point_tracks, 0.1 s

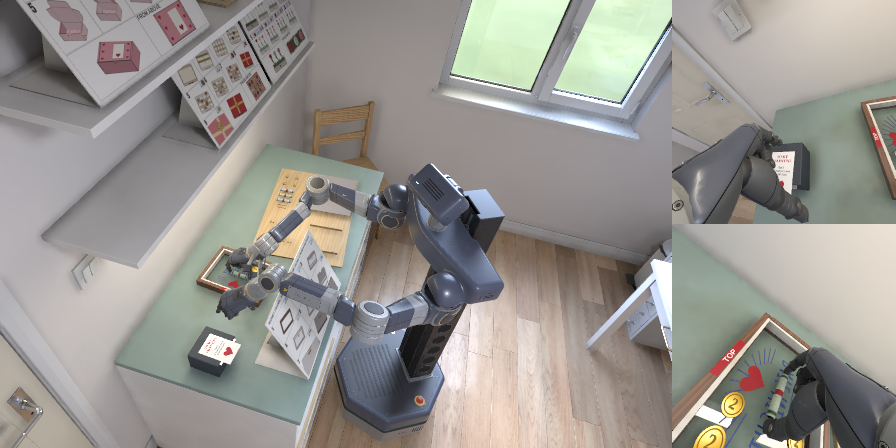R -377 192 1741, -9 70 70, -93 -31 18, 47, tips 16 4 124, 15 89 125, 7 43 71, -10 40 63, -22 40 57. L -320 271 1418, -13 60 79, 98 -5 20, 64, tips 15 7 125, 15 -101 125, 6 -44 74, -9 -40 66, -21 -40 60. Base. Camera 1422, 9 -70 -70
0: (236.7, 252.0, 1.656)
1: (246.3, 275.0, 1.734)
2: (231.0, 269.4, 1.747)
3: (0.016, 0.004, 0.124)
4: (0.015, 0.089, 0.125)
5: (0.007, 0.043, 0.071)
6: (-0.010, 0.040, 0.063)
7: (-0.022, 0.040, 0.057)
10: (232.7, 289.9, 1.323)
11: (247.9, 306.8, 1.426)
12: (220.9, 309.1, 1.410)
13: (0.015, 0.007, 0.125)
14: (0.015, -0.101, 0.125)
15: (0.006, -0.044, 0.074)
16: (-0.009, -0.040, 0.066)
17: (-0.021, -0.040, 0.060)
base: (0.000, 0.000, 0.000)

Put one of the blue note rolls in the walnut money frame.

0: (236.7, 252.0, 1.656)
1: (246.3, 275.0, 1.734)
2: (230.9, 269.3, 1.747)
3: (0.015, 0.004, 0.124)
5: (0.007, 0.043, 0.074)
6: (-0.010, 0.040, 0.065)
7: (-0.022, 0.040, 0.058)
10: (232.7, 289.8, 1.323)
11: (247.8, 306.8, 1.426)
12: (221.0, 309.0, 1.410)
13: (0.016, 0.007, 0.124)
15: (0.006, -0.044, 0.075)
